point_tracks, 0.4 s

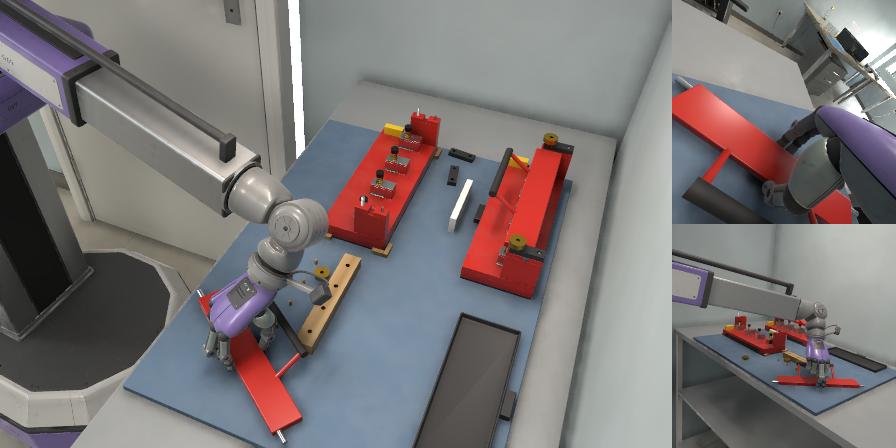R -139 193 940, 0 72 70, -86 36 -37, 43, tips 15 17 122, 24 74 123, 6 75 122, -8 29 69, -17 30 59. Base. Camera 820, 0 -72 -69
0: (234.4, 301.0, 0.856)
1: (262.0, 342.1, 0.951)
2: (224.1, 360.1, 0.928)
3: (0.015, 0.017, 0.122)
4: (0.024, 0.074, 0.123)
5: (0.006, 0.075, 0.122)
6: (-0.008, 0.029, 0.069)
7: (-0.017, 0.030, 0.059)
base: (0.000, 0.000, 0.000)

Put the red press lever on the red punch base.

0: (247.8, 261.6, 0.846)
1: (268.2, 308.0, 0.940)
2: (242.0, 324.7, 0.918)
3: (0.017, 0.039, 0.117)
4: (0.023, 0.062, 0.121)
5: (0.006, 0.064, 0.119)
6: (-0.008, 0.028, 0.064)
7: (-0.017, 0.031, 0.058)
